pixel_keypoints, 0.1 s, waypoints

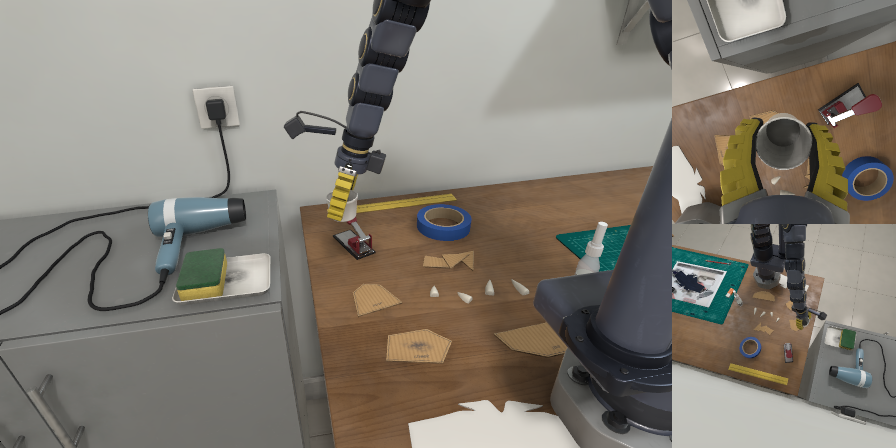R 8 -35 632, -22 82 53, 23 -49 84, 43. Camera 413, -5 -86 -51

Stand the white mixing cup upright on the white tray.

R468367488449486497458463483
